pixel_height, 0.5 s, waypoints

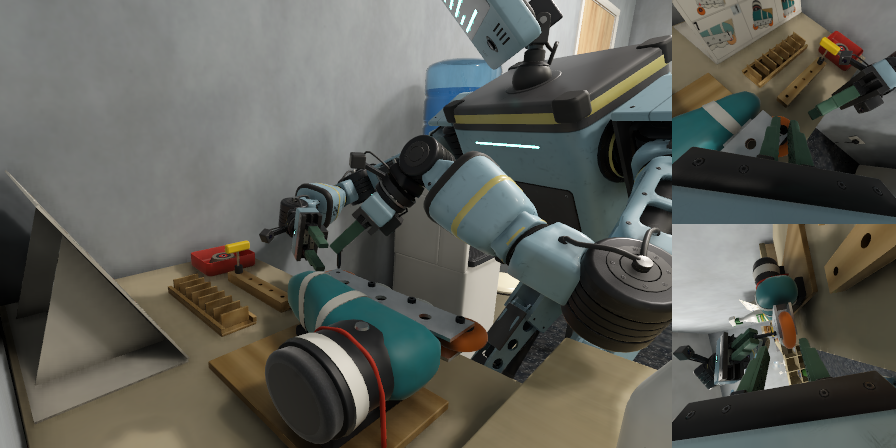R -29 261 750, 36 18 -92, -14 98 14, 42. L 9 210 667, -66 72 21, 29 -1 96, 12. Base. Camera 357, 0 25 97, 100 -1 0

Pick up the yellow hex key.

R293230139561497547500 L338257120500500500488 B500500500
